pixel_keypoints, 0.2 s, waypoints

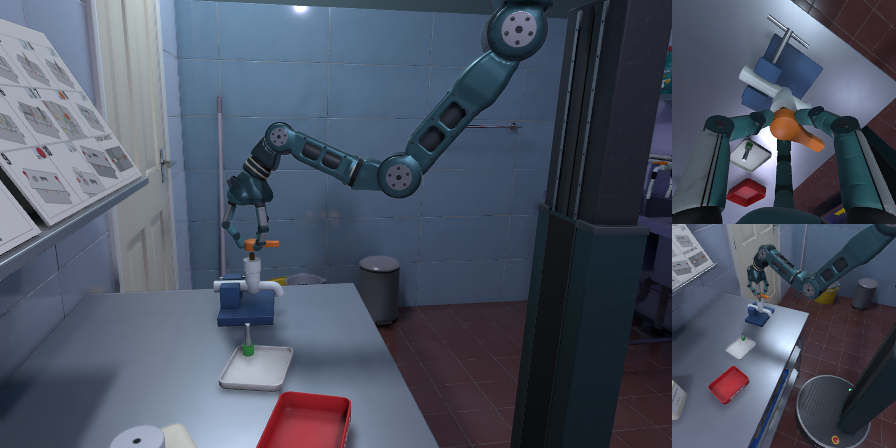R -190 41 1052, -2 97 24, 99 -2 14, 29, tips 0 -22 151, 20 11 151, -20 11 152. Base. Camera 458, 1 -97 -24

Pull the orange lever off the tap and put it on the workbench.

R416439489410518490425517489t500528484i465479473m535479473 B500500500
